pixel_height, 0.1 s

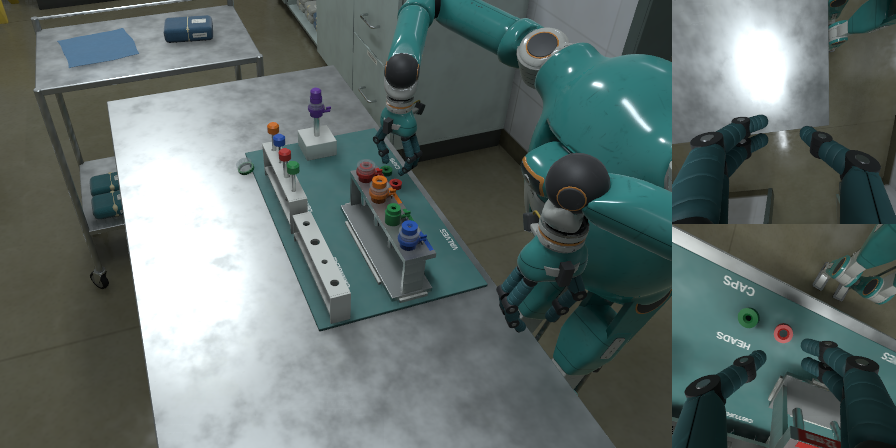R 138 863 1214, 0 100 0, 73 0 -68, 38, tips 0 -28 145, 12 26 147, -12 27 146. L 284 694 603, -1 100 -1, 99 1 14, 34, tips 0 26 145, 12 -25 147, -12 -25 146. Base. Camera 945, 0 65 76, 100 0 0

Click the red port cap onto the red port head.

R395167062500496500501t500500500i500500500m500501500 L534314251500500500499i500500500m500500500 B500500500
